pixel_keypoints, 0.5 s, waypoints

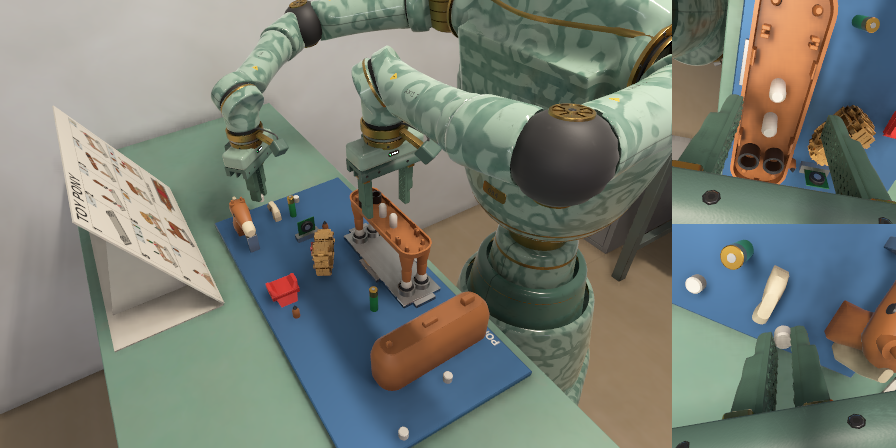R -159 -65 1007, 8 76 64, -38 62 -69, 12. L 82 -35 803, 8 76 64, -88 36 -31, 60. Base. Camera 657, -8 -76 -64

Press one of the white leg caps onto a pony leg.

R474344381486428384477434396 L555491339541598360571577351
